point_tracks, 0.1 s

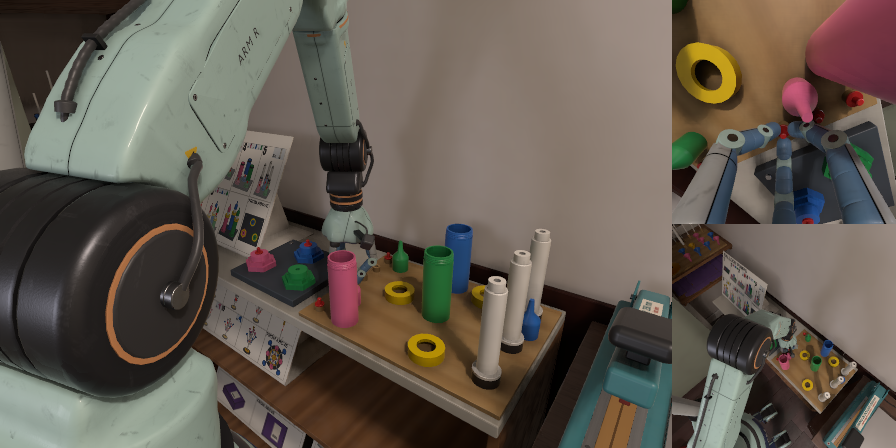R 27 104 799, 5 92 39, -99 -2 17, 11, tips 0 -13 147, 12 7 147, -11 7 147. Base. Camera 448, -5 -92 -40
0: (346.2, 219.6, 0.751)
1: (356.3, 276.3, 0.796)
2: (340.9, 275.7, 0.801)
3: (0.000, -0.013, 0.147)
4: (0.012, 0.007, 0.147)
5: (-0.011, 0.007, 0.147)
base: (0.000, 0.000, 0.000)

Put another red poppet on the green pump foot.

0: (346.2, 219.6, 0.751)
1: (353.7, 276.1, 0.797)
2: (343.6, 275.7, 0.800)
3: (0.000, -0.008, 0.147)
4: (0.006, 0.004, 0.147)
5: (-0.006, 0.004, 0.147)
